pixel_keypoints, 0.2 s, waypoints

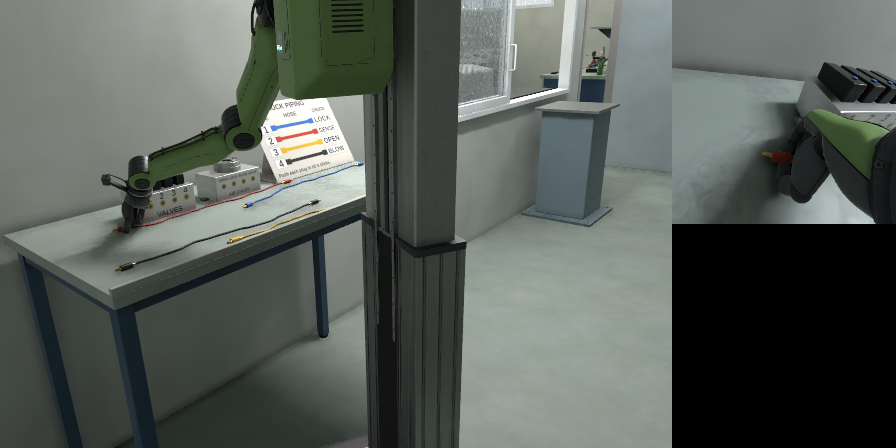R -580 25 1520, -25 95 19, -27 -26 93, 2, tips 18 33 105, 19 58 106, 6 43 72, -10 40 64. Base. Camera 1343, -4 -95 -32

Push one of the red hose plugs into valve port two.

R298449499290512502291510496t502513493i502488495m500500497r500500497 B500500500
